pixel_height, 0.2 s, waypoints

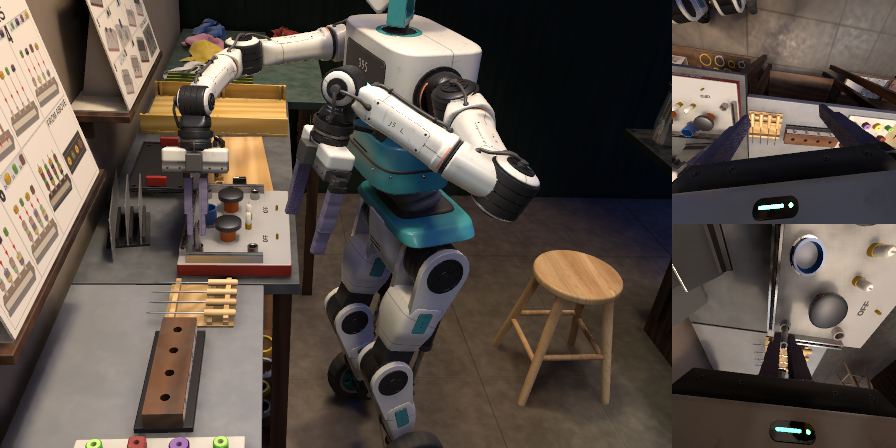R -240 712 1153, 3 94 -34, 100 0 8, 13. L -15 594 992, -20 98 -8, 37 0 -93, 128. Base. Camera 806, 3 51 86, 100 -7 0

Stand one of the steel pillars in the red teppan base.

R196228093499501501511 L304225212 B500500501
